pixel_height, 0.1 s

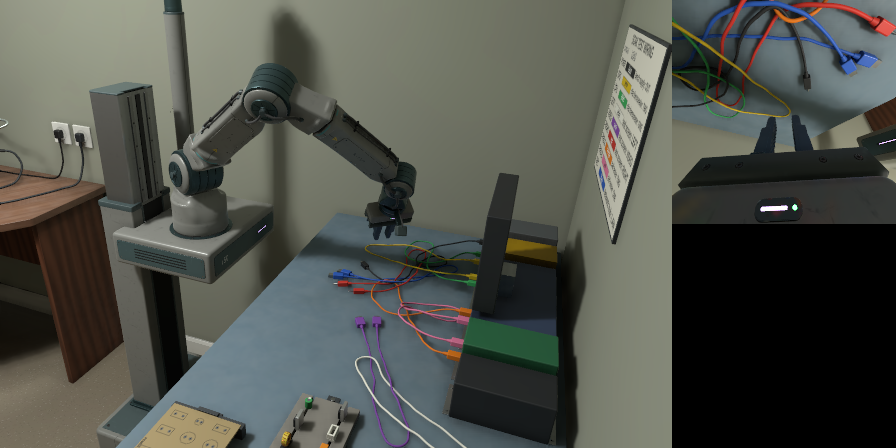R 140 611 1244, -9 86 50, -96 6 -26, 22. Base. Camera 710, 1 43 90, 100 -3 0

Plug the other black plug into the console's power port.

R370243074500485500500 B500500500
